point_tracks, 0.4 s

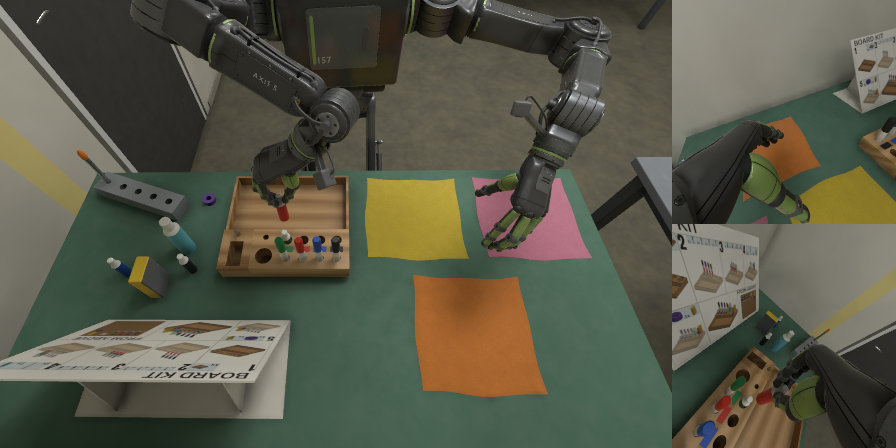R -113 -51 656, -4 50 87, -100 3 -6, 5, tips 15 35 124, 24 53 125, 6 57 125, -10 43 56, -22 42 51. L 292 -14 650, -44 43 79, 8 -85 51, 96, tips 15 12 123, 21 -106 124, 4 -106 125, -13 -107 122, -28 -104 102. Base. Camera 760, -2 -51 -86
0: (269.8, 156.7, 0.552)
1: (284.2, 197.2, 0.657)
2: (271.5, 197.6, 0.656)
3: (0.015, 0.035, 0.124)
4: (0.024, 0.053, 0.125)
5: (0.006, 0.057, 0.125)
6: (-0.010, 0.043, 0.056)
7: (-0.022, 0.042, 0.051)
10: (540.8, 183.3, 0.555)
11: (479.6, 191.7, 0.680)
12: (488.7, 241.8, 0.620)
13: (0.015, 0.012, 0.123)
14: (0.021, -0.106, 0.124)
15: (0.004, -0.106, 0.125)
16: (-0.013, -0.107, 0.122)
17: (-0.028, -0.104, 0.102)
base: (0.000, 0.000, 0.000)

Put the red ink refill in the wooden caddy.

0: (292.7, 177.5, 0.594)
1: (302.0, 212.4, 0.698)
2: (292.4, 212.7, 0.697)
3: (0.014, 0.042, 0.122)
4: (0.024, 0.051, 0.124)
5: (0.006, 0.050, 0.122)
6: (-0.011, 0.042, 0.057)
7: (-0.021, 0.041, 0.052)
10: (540.4, 183.4, 0.555)
11: (479.3, 191.8, 0.679)
12: (488.4, 241.9, 0.620)
